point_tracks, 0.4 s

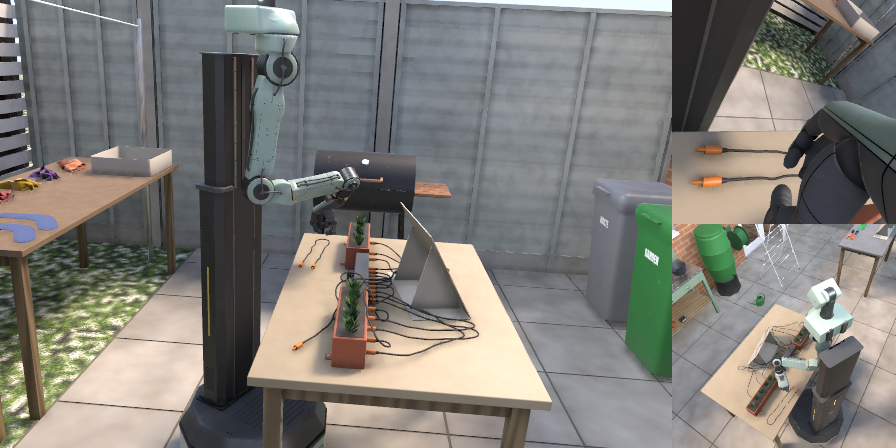R -45 43 2164, 4 97 25, -70 -15 70, 11, tips 22 35 129, 23 78 130, 8 52 90, -13 48 80. Base. Camera 803, 5 -95 -30
0: (322.0, 203.9, 2.134)
1: (326.2, 234.7, 2.153)
2: (320.6, 233.3, 2.175)
3: (0.022, 0.035, 0.129)
4: (0.023, 0.078, 0.130)
5: (0.008, 0.052, 0.090)
6: (-0.013, 0.048, 0.080)
base: (0.000, 0.000, 0.000)

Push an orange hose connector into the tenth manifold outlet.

0: (302.5, 219.2, 2.144)
1: (307.9, 249.0, 2.172)
2: (300.3, 248.4, 2.182)
4: (0.023, 0.079, 0.130)
